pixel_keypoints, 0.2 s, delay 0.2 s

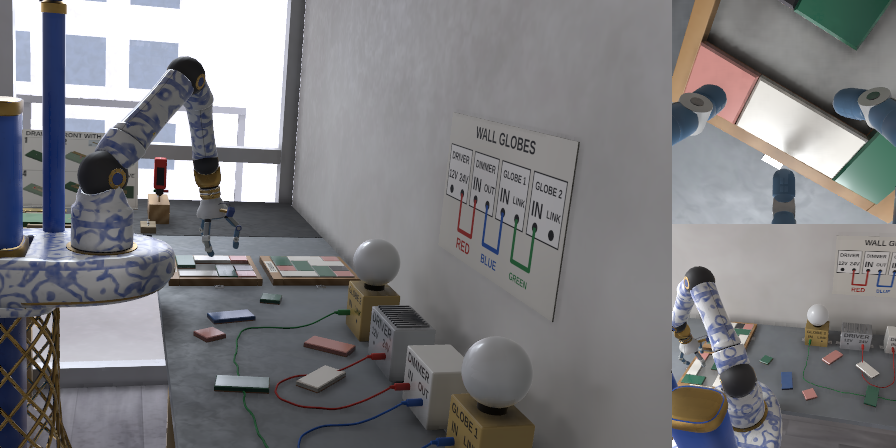R -343 67 2253, 10 97 24, -97 15 -21, 78, tips 0 -51 147, 39 22 147, -39 23 147. Base. Camera 638, 8 -97 -22

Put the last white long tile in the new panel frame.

R386470461406531454375535465t500506500i500500500m499500500
